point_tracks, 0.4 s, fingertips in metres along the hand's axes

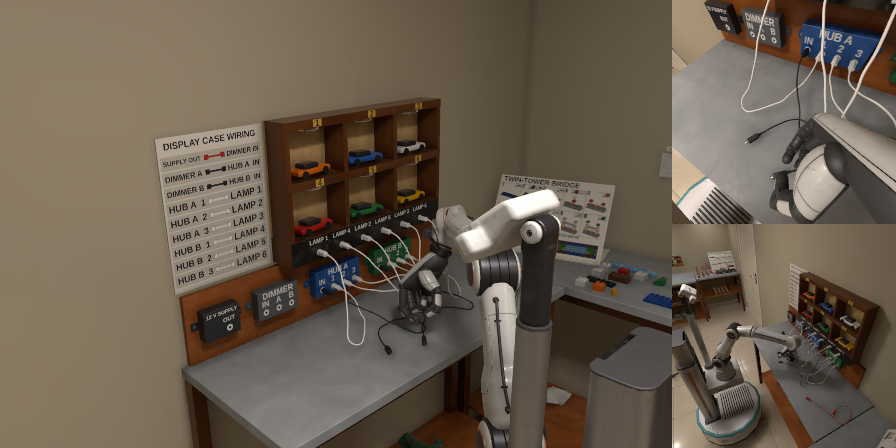R 240 270 1641, 9 93 -36, -71 31 63, 6, tips 25 47 155, 25 87 157, 9 62 105, -14 57 93, -30 56 84. Base. Camera 835, -4 -95 -31
0: (415.6, 278.5, 1.684)
1: (425.4, 319.2, 1.632)
2: (417.7, 321.1, 1.649)
3 thumb: (0.025, 0.047, 0.155)
4 index: (0.025, 0.087, 0.157)
5 middle: (0.009, 0.062, 0.105)
6 ring: (-0.014, 0.057, 0.093)
7 little: (-0.030, 0.056, 0.084)
base: (0.000, 0.000, 0.000)

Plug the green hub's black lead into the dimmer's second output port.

0: (416.6, 279.6, 1.696)
1: (425.7, 321.1, 1.658)
2: (416.6, 322.1, 1.665)
3 thumb: (0.025, 0.046, 0.155)
4 index: (0.025, 0.086, 0.157)
